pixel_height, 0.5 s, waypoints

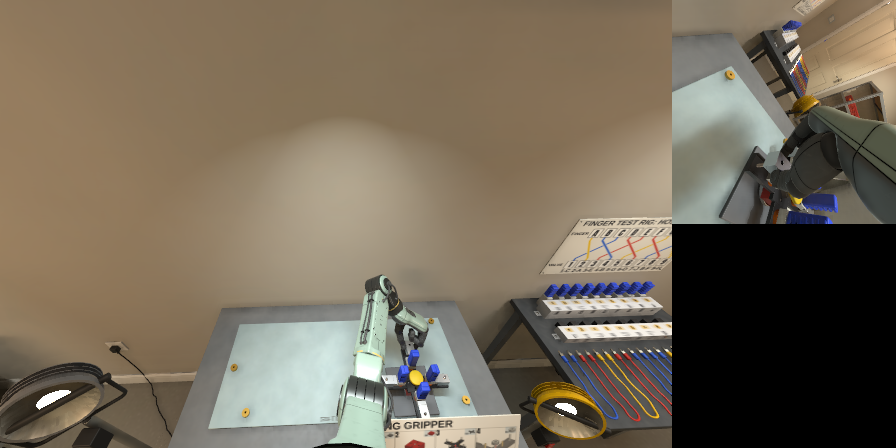R 263 856 432, 0 91 -42, 100 -2 -3, 10, tips 20 34 148, 21 73 150, 8 54 76, -13 52 68. Base. Camera 995, 0 60 80, 100 0 0

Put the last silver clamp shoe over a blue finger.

R409346128500500500490t502518495i503482494m500500501r500499500 B500500500
